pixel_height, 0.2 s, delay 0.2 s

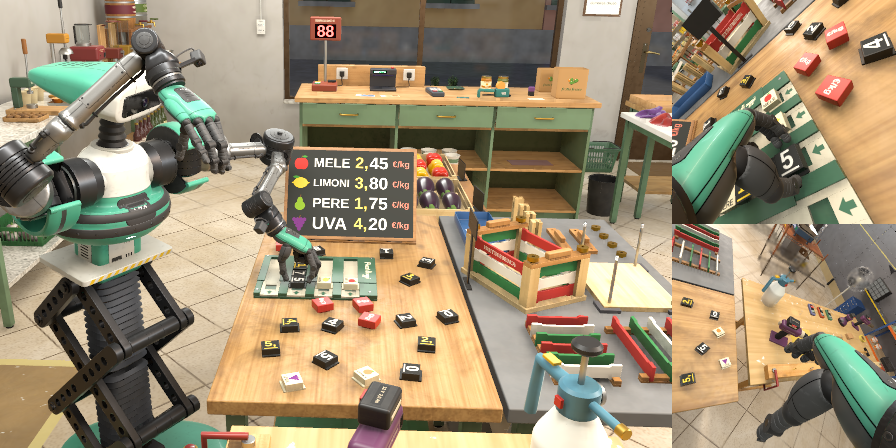R -242 313 1175, 0 100 0, 82 0 -58, 96, tips 15 -12 123, 21 106 124, 4 106 125, -13 107 122, -28 104 102. L -89 736 1582, 0 100 -1, -100 0 0, 46, tips 15 -16 124, 24 -77 125, 6 -77 125, -10 -40 62, -22 -39 56. Base. Camera 775, 1 35 94, 100 -2 0

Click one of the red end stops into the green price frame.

R201159462 L304267079500482500511t500505500i499494500m500494500r500500503l501500502 B500500500
